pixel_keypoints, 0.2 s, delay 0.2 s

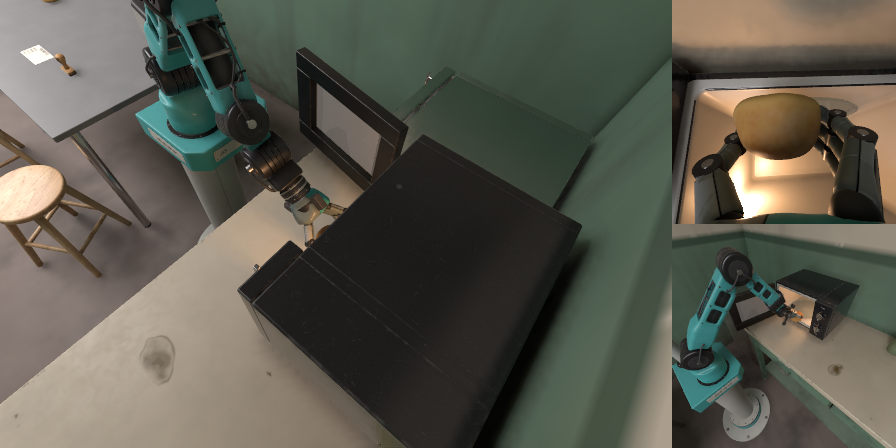R 0 34 720, 59 74 34, 58 -67 45, 64, tips 0 -43 122, 19 36 123, 0 36 123, -19 35 123. Camera 1613, 5 -52 -85

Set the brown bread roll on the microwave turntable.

R496492471520577474540536471t500502500i500498500m500499500r500500500
